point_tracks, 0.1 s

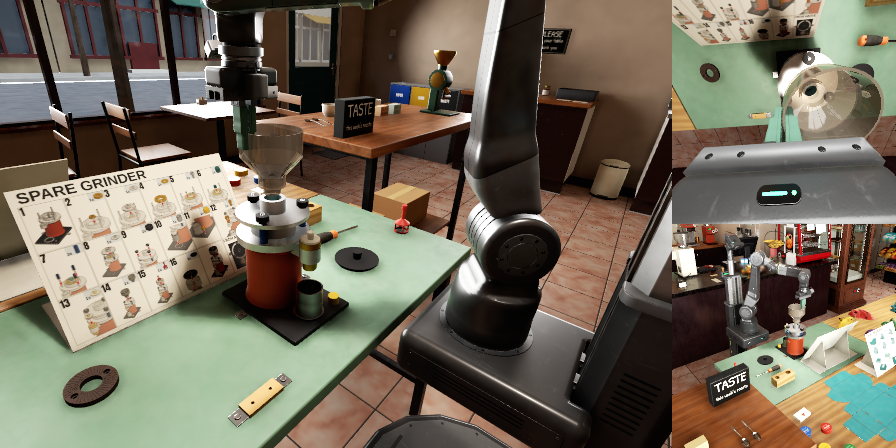R -157 -145 642, -5 90 43, 63 -30 71, 3. Base. Camera 515, 5 -90 -43
0: (241.7, 66.7, 0.591)
1: (240.0, 141.7, 0.634)
2: (250.7, 139.8, 0.650)
base: (0.000, 0.000, 0.000)

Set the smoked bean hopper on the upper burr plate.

0: (241.9, 69.4, 0.592)
1: (240.9, 143.9, 0.637)
2: (250.3, 142.2, 0.651)
